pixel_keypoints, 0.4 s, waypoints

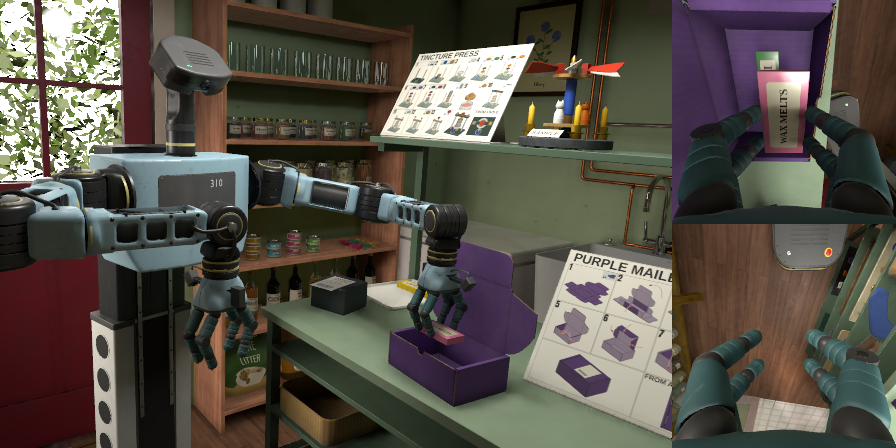R -194 215 913, -4 98 18, 63 -11 77, 45, tips 18 -31 132, 19 31 131, -19 31 131, -19 -31 131. L 206 210 1125, -5 98 19, -86 6 -51, 40, tips 19 28 130, 19 -29 131, -19 -28 131, -19 28 131. Base. Camera 518, 4 -98 -18

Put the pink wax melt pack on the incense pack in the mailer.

R385585502371696504398680500t500500500i500500500m500500500r500501500 L606569507594654510610649503t500487497i500521493m500521493r500479494 B500500500
